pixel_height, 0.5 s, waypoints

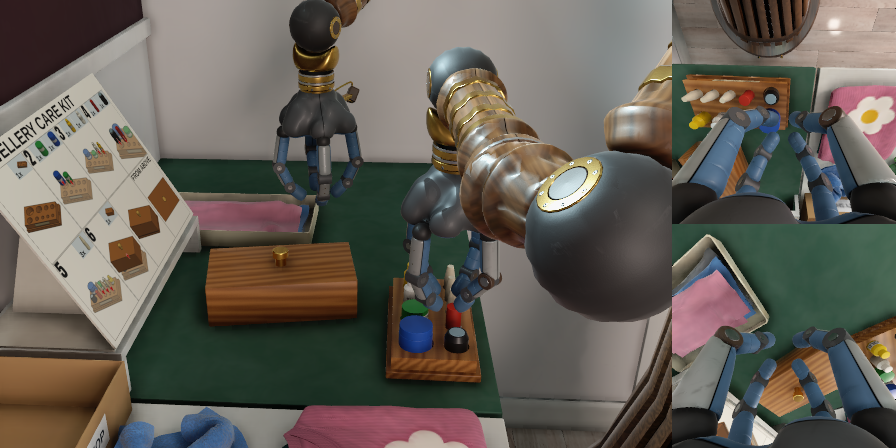R -35 514 1192, 0 100 0, 19 0 -98, 43, tips 0 -31 179, 30 0 179, 0 31 179, -31 0 179. L 143 511 839, 0 100 1, 67 1 -74, 27, tips 0 24 179, 24 0 179, 0 -23 179, -23 -1 179. Base. Camera 652, 0 44 90, 100 1 0

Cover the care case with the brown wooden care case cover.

R293209139500451500501i500500500m500501500r500500500 L428338161500500500501t500499500i500500500m500499500r500500500 B500500500
